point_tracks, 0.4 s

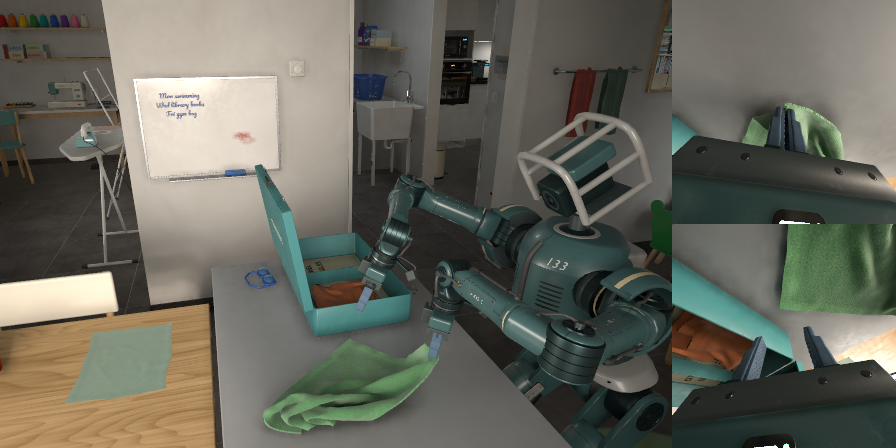R 71 198 1245, -35 85 38, -25 31 -92, 54. L 226 294 1111, -13 91 40, -36 33 -87, 3. Base. Camera 1550, 0 -93 -36
0: (380.3, 261.3, 1.199)
1: (365.0, 293.1, 1.279)
2: (359.3, 306.0, 1.211)
10: (444.3, 306.7, 1.063)
11: (431.9, 353.1, 1.101)
12: (433.7, 347.6, 1.121)
base: (0.000, 0.000, 0.000)

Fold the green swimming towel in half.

0: (374.2, 278.8, 1.201)
1: (360.2, 308.7, 1.282)
2: (350.3, 319.3, 1.226)
10: (444.3, 306.7, 1.063)
11: (432.0, 353.0, 1.101)
12: (433.6, 347.8, 1.120)
